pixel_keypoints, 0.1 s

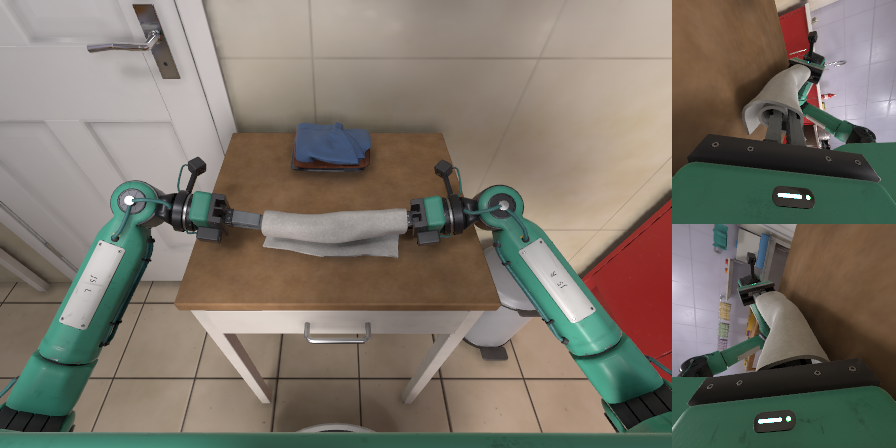R 60 4 582, -97 14 18, 20 19 96, 3. L -116 -1 575, 97 15 17, 20 -22 -95, 8. Base. Head 0 50. Camera 1296, 0 -64 -77

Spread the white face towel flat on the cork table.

R602487499532499495533504504 L351482500422494495423501504 B500500500
